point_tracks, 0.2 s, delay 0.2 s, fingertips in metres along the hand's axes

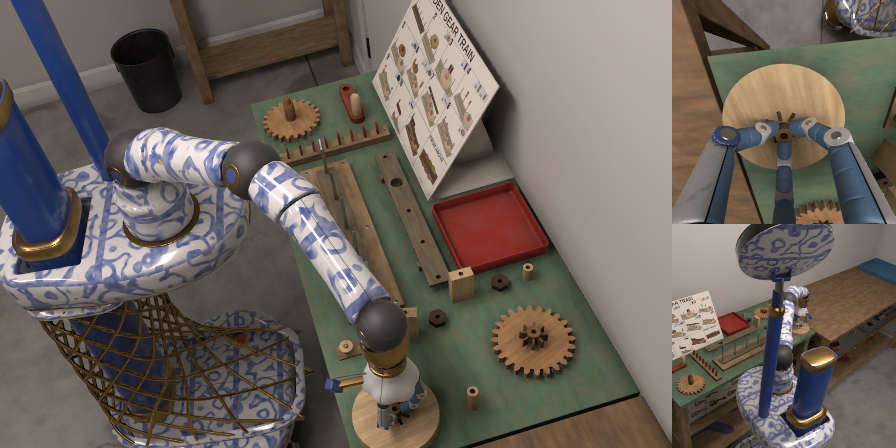R 99 310 1329, 13 65 75, 35 -74 58, 13, tips 0 -15 145, 12 7 145, -12 7 145. Base. Camera 2092, -13 -65 -75
0: (388.2, 371.4, 1.239)
1: (390.8, 416.5, 1.320)
2: (396.8, 399.4, 1.339)
3 thumb: (0.000, -0.015, 0.145)
4 index: (0.012, 0.007, 0.145)
5 middle: (-0.012, 0.007, 0.145)
base: (0.000, 0.000, 0.000)

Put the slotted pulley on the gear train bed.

0: (383.9, 349.0, 1.204)
1: (386.9, 396.7, 1.284)
2: (393.1, 379.6, 1.303)
3 thumb: (0.000, 0.007, 0.132)
4 index: (-0.016, -0.009, 0.123)
5 middle: (0.016, -0.009, 0.123)
